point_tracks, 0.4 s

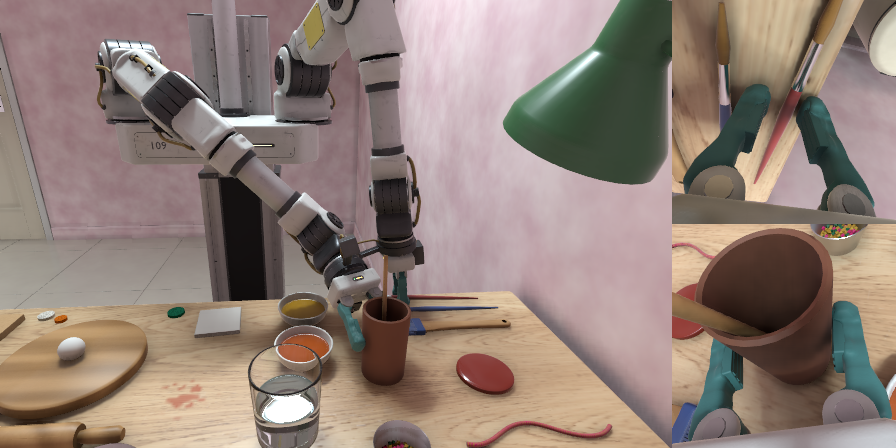R 61 149 530, 44 69 -58, -87 16 -47, 60. L 120 129 709, 14 93 35, -5 -35 94, 20. Camera 380, 1 -94 -35
0: (340.0, 265.7, 0.599)
1: (401.4, 322.4, 0.548)
2: (354.5, 339.4, 0.511)
10: (394.3, 233.1, 0.667)
11: (397.5, 287.0, 0.728)
12: (401.8, 298.0, 0.690)

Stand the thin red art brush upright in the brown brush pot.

0: (340.2, 265.9, 0.599)
1: (398.9, 323.7, 0.546)
2: (357.6, 338.5, 0.513)
10: (394.1, 235.2, 0.669)
11: (397.8, 290.0, 0.725)
12: (401.0, 298.4, 0.697)
